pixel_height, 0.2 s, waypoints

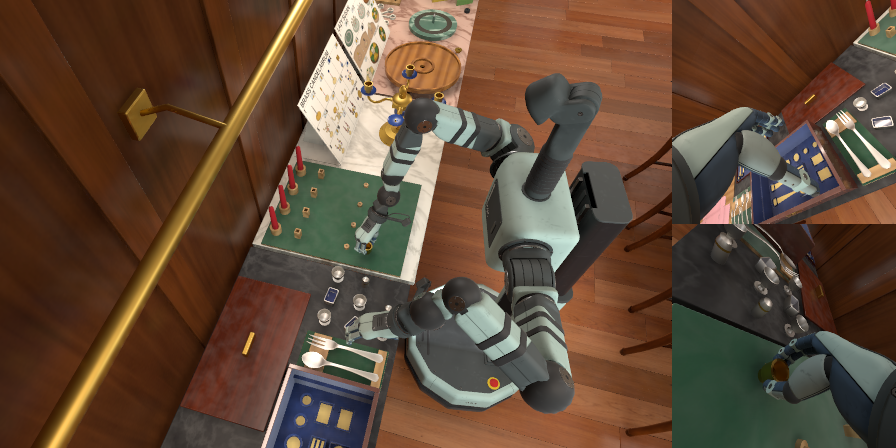R 73 1302 785, 0 100 0, -74 0 -68, 25, tips 13 19 104, 20 56 105, 6 56 105, -9 34 51. L 61 990 372, 0 100 0, 100 0 -10, 81, tips 13 10 103, 18 -89 104, 3 -89 105, -11 -90 102. Base. Camera 1344, -2 83 56, 100 2 0

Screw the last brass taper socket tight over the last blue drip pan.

R367241060500493500486t501511497i499492498m500495498r500501498 L372333354 B500500500
